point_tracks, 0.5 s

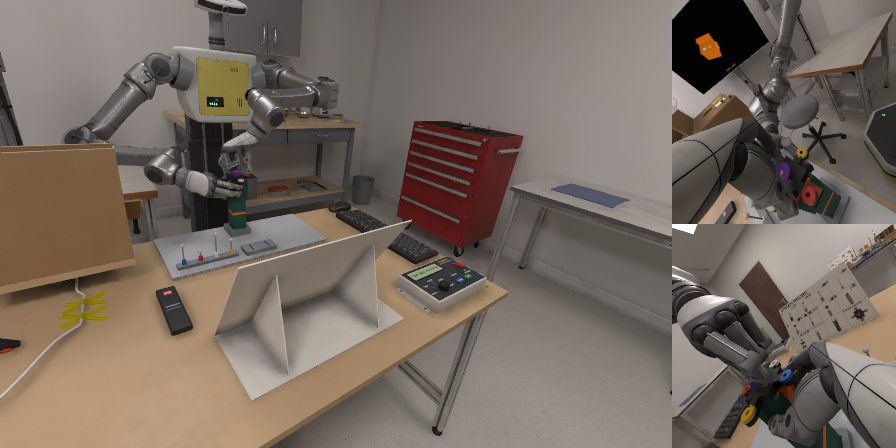R -338 -123 1099, 73 11 68, 60 39 -70, 39, tips 14 22 134, 26 77 136, 7 77 135, -11 47 60. L -330 -165 1085, -9 91 41, 98 1 20, 10, tips 17 -32 122, 18 -70 124, 7 -47 69, -11 -45 61. Base. Camera 557, 10 -90 -42
0: (198.1, 179.4, 1.018)
1: (231.0, 183.7, 1.120)
2: (237.6, 189.2, 1.079)
3: (0.014, 0.022, 0.134)
4: (0.026, 0.077, 0.136)
5: (0.007, 0.077, 0.135)
6: (-0.011, 0.047, 0.060)
10: (234.1, 136.5, 1.037)
11: (240.3, 173.5, 1.088)
12: (230.8, 173.2, 1.082)
13: (0.017, -0.032, 0.122)
14: (0.018, -0.070, 0.124)
15: (0.007, -0.047, 0.069)
16: (-0.011, -0.045, 0.061)
base: (0.000, 0.000, 0.000)

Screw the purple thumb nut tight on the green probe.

0: (197.6, 179.4, 1.017)
1: (231.3, 184.4, 1.114)
2: (236.3, 188.5, 1.083)
3: (0.017, 0.053, 0.125)
4: (0.023, 0.061, 0.132)
5: (0.006, 0.062, 0.130)
10: (233.4, 136.1, 1.034)
11: (236.9, 173.5, 1.080)
12: (232.4, 172.2, 1.088)
13: (0.017, -0.041, 0.120)
14: (0.019, -0.060, 0.120)
15: (0.007, -0.048, 0.068)
16: (-0.011, -0.045, 0.060)
